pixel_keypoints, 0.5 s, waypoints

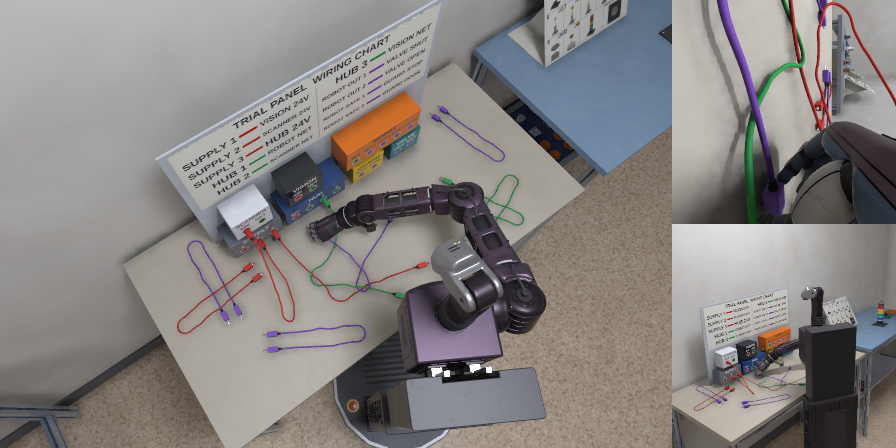R -57 16 1411, -49 -11 87, -65 70 -28, 16, tips 13 19 104, 13 60 105, 5 36 62, -8 33 55, -18 32 50. Base. Camera 1322, -1 -38 -92

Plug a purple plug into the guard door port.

R500514500483501499477511501t500506500i500495500m500500500r500500500l500500500
